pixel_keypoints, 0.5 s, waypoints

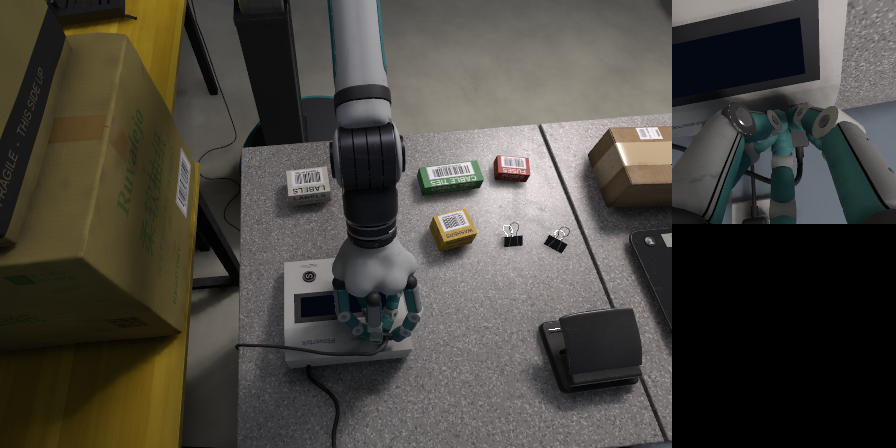R 58 143 598, 10 86 50, 49 40 -78, 14, tips 0 -8 145, 11 -1 147, 17 20 149, -7 7 150, -13 -3 146. Camera 683, -1 -47 -88

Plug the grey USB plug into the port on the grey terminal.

R541539520538642501547654518t500502499i493500497m490491495r512496494l503503499
